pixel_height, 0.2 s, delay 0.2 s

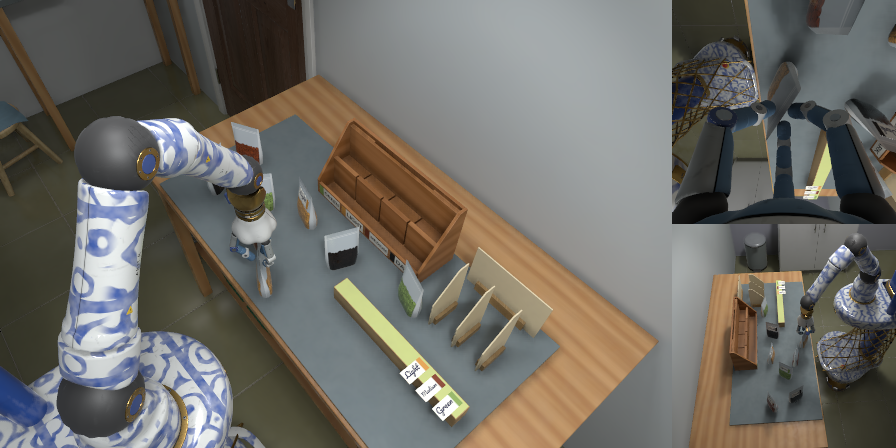R -171 941 643, 1 100 -2, 99 -1 15, 19, tips 0 -20 146, 12 7 145, -17 10 149. Base. Camera 1078, 0 79 61, 100 0 0

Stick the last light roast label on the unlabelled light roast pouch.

R260254137500500500512t500499500i505503500m489506503
